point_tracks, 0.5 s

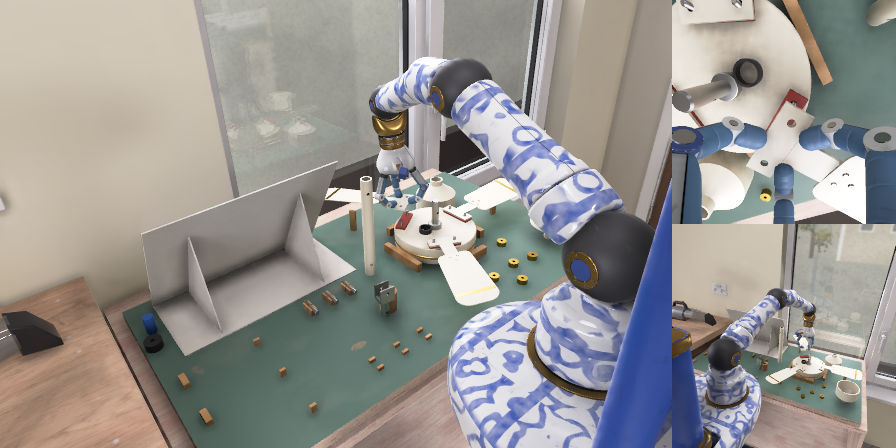R 159 -50 1226, 19 86 46, -90 -4 44, 31, tips 0 -25 132, 20 12 132, -20 12 132. Base. Camera 733, -8 -85 -52
0: (393.7, 156.2, 1.171)
1: (410.7, 202.4, 1.215)
2: (390.5, 201.9, 1.238)
3: (0.000, -0.025, 0.132)
4: (0.020, 0.012, 0.132)
5: (-0.020, 0.012, 0.132)
base: (0.000, 0.000, 0.000)

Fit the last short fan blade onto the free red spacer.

0: (394.0, 167.2, 1.185)
1: (407.8, 212.3, 1.233)
2: (393.6, 211.8, 1.249)
3: (0.000, -0.017, 0.129)
4: (0.009, 0.006, 0.125)
5: (-0.010, 0.005, 0.125)
